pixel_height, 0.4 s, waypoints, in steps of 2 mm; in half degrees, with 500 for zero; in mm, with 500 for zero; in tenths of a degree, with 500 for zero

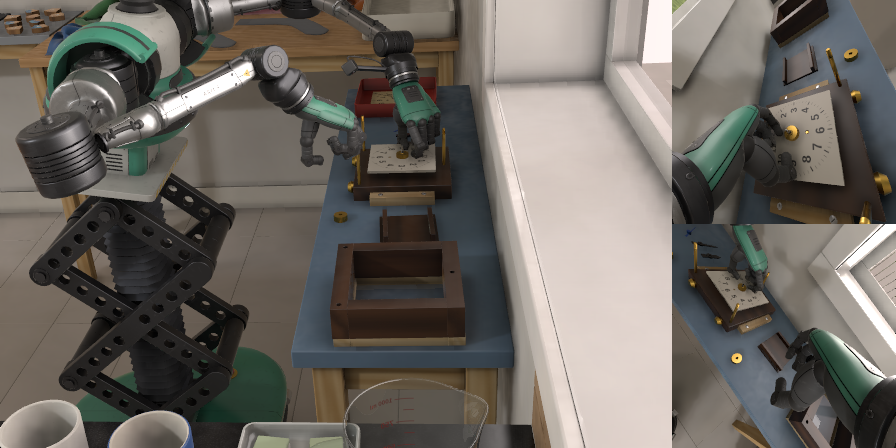R -40 560 1272, 0 100 0, 94 0 35, 20, tips 16 23 106, 17 71 108, 6 44 74, -10 40 66, -21 39 60. L 104 656 1512, 0 100 0, -34 0 94, 16, tips 16 -25 107, 17 -68 108, 6 -44 74, -10 -41 66, -21 -39 60. Base. Camera 1552, -3 47 88, 100 7 0

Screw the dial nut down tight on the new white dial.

R332162496500500500501t500500500i500501500m500500499r499500501l501500500 L392155448500500500499t500499499i500501499m500500499r500500500l500500500 B501500500
